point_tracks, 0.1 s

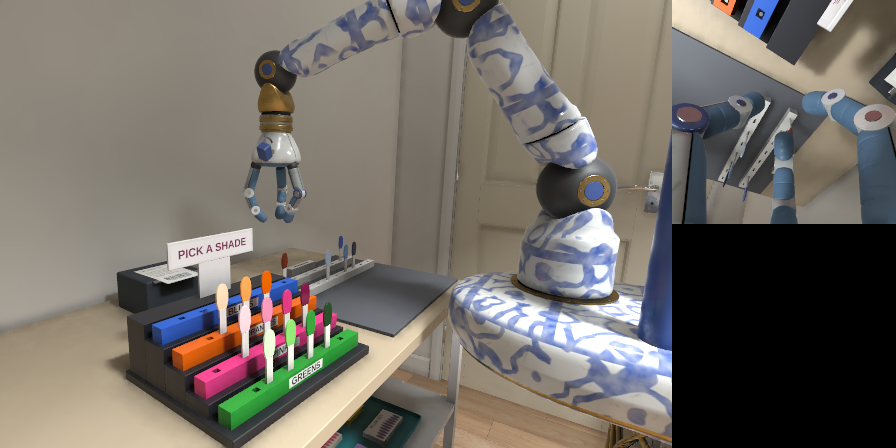R -111 -19 757, -2 98 18, -83 -12 54, 36, tips 0 -26 146, 22 13 146, -22 13 146. Base. Camera 325, 3 -98 -18
0: (275.3, 147.7, 0.736)
1: (287.0, 214.4, 0.742)
2: (264.7, 211.4, 0.772)
3: (0.000, -0.026, 0.146)
4: (0.022, 0.013, 0.146)
5: (-0.022, 0.013, 0.146)
base: (0.000, 0.000, 0.000)

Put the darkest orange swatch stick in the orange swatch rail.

0: (278.1, 158.2, 0.799)
1: (288.5, 219.6, 0.806)
2: (267.6, 216.4, 0.836)
3: (0.000, -0.027, 0.146)
4: (0.022, 0.012, 0.146)
